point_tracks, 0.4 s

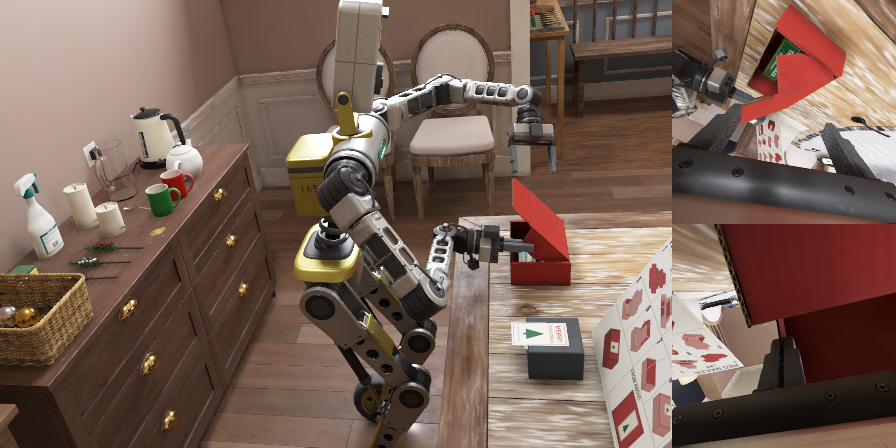R 484 57 1623, 97 8 -21, 22 -50 84, 2. L 540 -152 1763, 1 97 -23, 99 1 10, 95. Base. Camera 996, -15 -87 -47
0: (479.0, 241.4, 1.648)
1: (527.9, 248.1, 1.614)
2: (527.6, 243.4, 1.633)
10: (529.3, 125.9, 1.790)
11: (553.1, 167.7, 1.769)
12: (512.4, 166.8, 1.757)
base: (0.000, 0.000, 0.000)

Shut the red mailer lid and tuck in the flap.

0: (479.1, 241.4, 1.648)
1: (527.9, 248.0, 1.615)
2: (527.7, 243.7, 1.632)
10: (553.9, 135.5, 1.702)
11: (562.0, 185.3, 1.693)
12: (519.4, 172.2, 1.699)
